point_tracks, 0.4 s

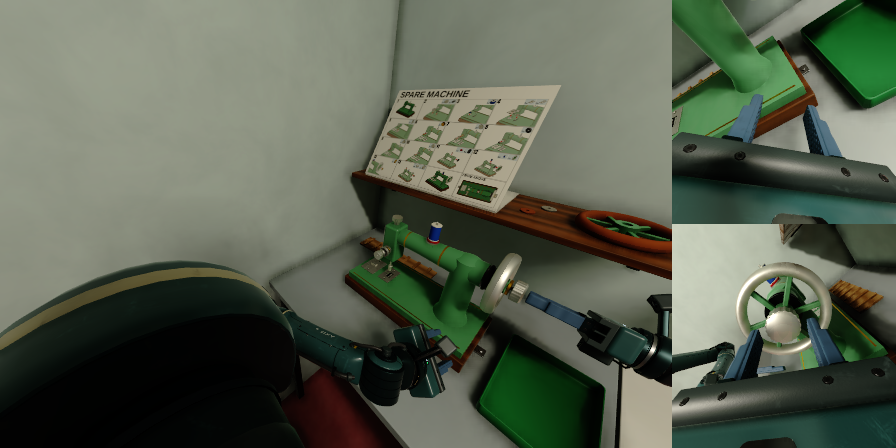R 389 148 437, -65 -37 67, 66 17 74, 54. L 226 270 488, 74 15 65, 20 88 -43, 50. Base. Head 50 29. Camera 1357, 0 -87 -48
0: (627.6, 343.2, 0.358)
1: (534.2, 300.3, 0.410)
2: (534.3, 297.3, 0.465)
10: (409.9, 360.5, 0.410)
11: (445.5, 365.5, 0.473)
12: (432.8, 329.7, 0.503)
base: (0.000, 0.000, 0.000)
head: (0.865, 0.506)

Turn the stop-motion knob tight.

0: (615.4, 337.9, 0.367)
1: (525.8, 296.7, 0.418)
2: (526.5, 293.8, 0.473)
10: (410.0, 360.6, 0.410)
11: (445.5, 365.6, 0.473)
12: (432.8, 329.7, 0.503)
head: (0.863, 0.506)
